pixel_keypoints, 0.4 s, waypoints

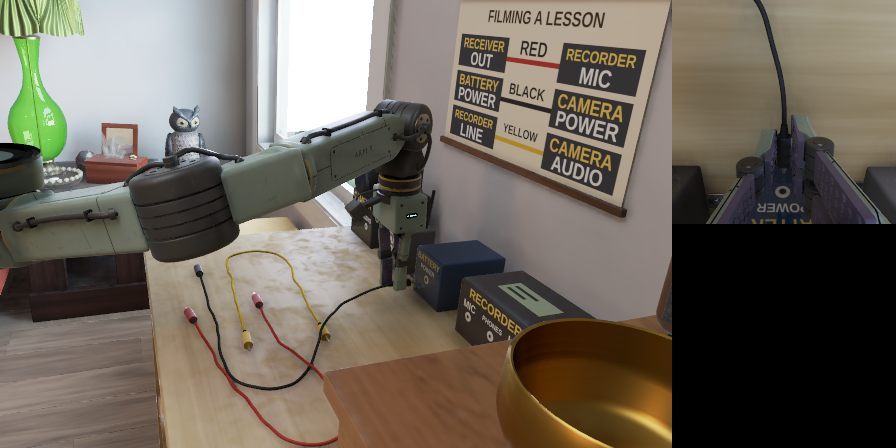R 97 85 908, 1 93 37, -35 -35 87, 11. Base. Camera 1241, 5 -94 -35

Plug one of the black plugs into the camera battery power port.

R562473501563580506558573495 B500500500
